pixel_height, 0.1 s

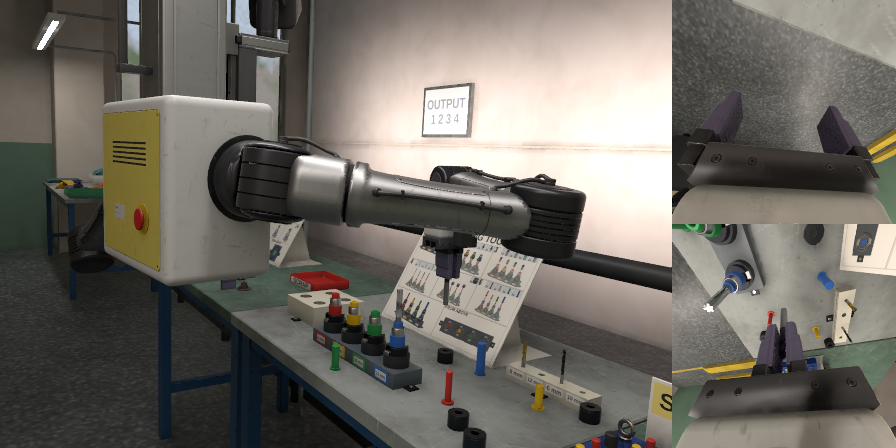R 232 232 1111, 0 100 0, 88 0 48, 9. L -285 340 1414, 0 100 0, 62 0 -79, 94. Base. Camera 458, 0 13 99, 100 -4 0

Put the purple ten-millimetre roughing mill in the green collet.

R416267226500500501491 L218279118 B500500500
